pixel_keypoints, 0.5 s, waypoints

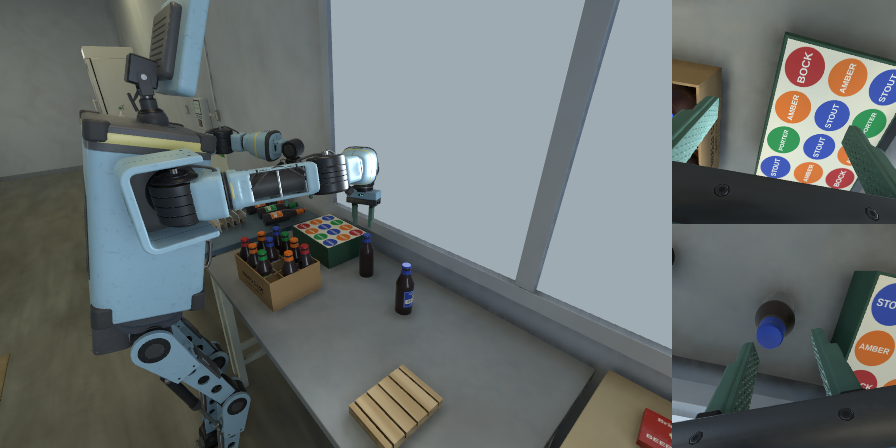R 95 -5 1125, -1 94 33, -89 -16 44, 47. L -155 -103 1306, 5 91 42, 79 -29 54, 110. Base. Camera 1444, -3 -91 -42

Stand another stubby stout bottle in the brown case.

R531455497538507497521502497 L459419500 B500500500
